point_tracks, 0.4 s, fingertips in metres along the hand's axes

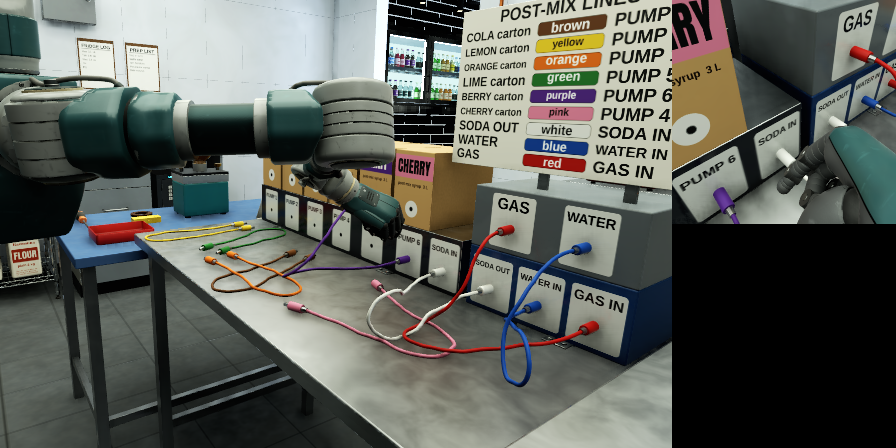R 101 16 1010, 18 64 75, 94 10 -31, 17, tips 15 25 124, 15 70 126, 6 44 74, -10 41 66, -22 39 59. Base. Camera 1195, 3 -97 -23
0: (376.4, 190.9, 0.921)
1: (374.5, 229.6, 1.016)
2: (391.8, 231.5, 1.004)
3 thumb: (0.015, 0.025, 0.124)
4 index: (0.015, 0.070, 0.126)
5 middle: (0.006, 0.044, 0.074)
6 ring: (-0.010, 0.041, 0.066)
7 little: (-0.022, 0.039, 0.059)
base: (0.000, 0.000, 0.000)

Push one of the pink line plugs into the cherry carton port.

0: (388.6, 207.3, 0.906)
1: (374.7, 244.2, 1.001)
2: (392.2, 244.9, 1.000)
3 thumb: (0.015, 0.026, 0.125)
4 index: (0.016, 0.070, 0.125)
7 little: (-0.021, 0.039, 0.059)
